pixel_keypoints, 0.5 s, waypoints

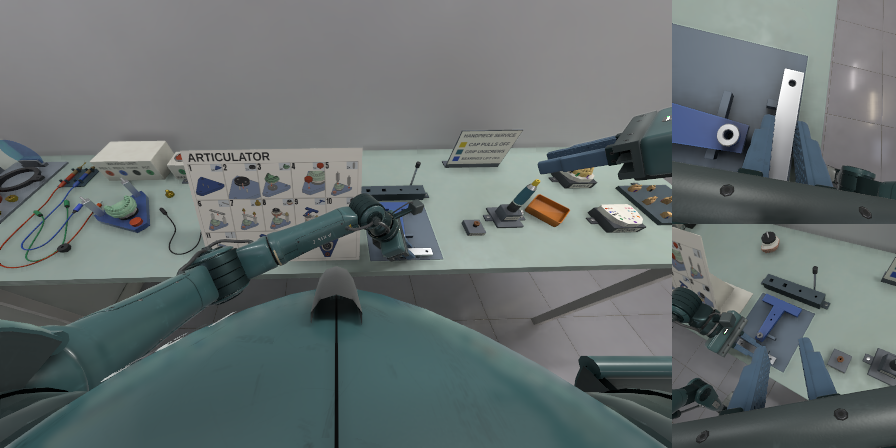R 353 -101 363, -46 2 89, 76 -51 40, 30. L 193 71 598, 62 47 63, 2 79 -61, 19. Base. Head 0 52. Camera 541, 0 -62 -79

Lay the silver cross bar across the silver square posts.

L549502454572541466570526457 B500500500
